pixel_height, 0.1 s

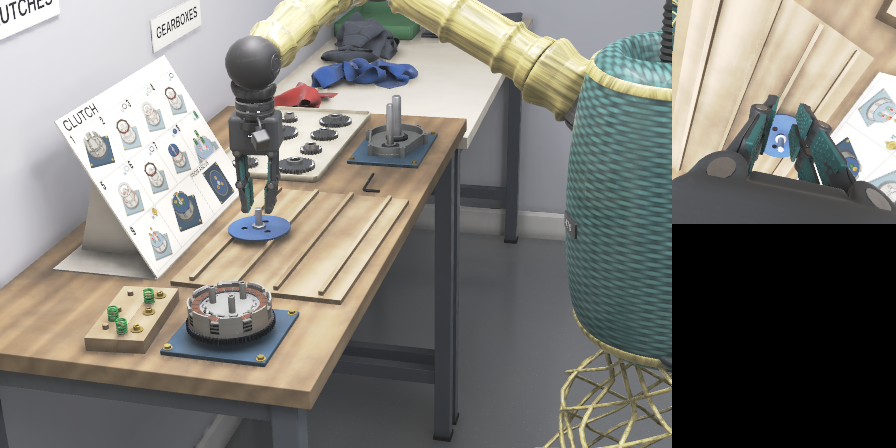R -152 684 1736, -2 100 0, -99 -2 11, 26. Base. Camera 793, -1 39 92, 100 3 0

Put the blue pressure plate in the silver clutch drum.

R258187104501497499500 B500500500
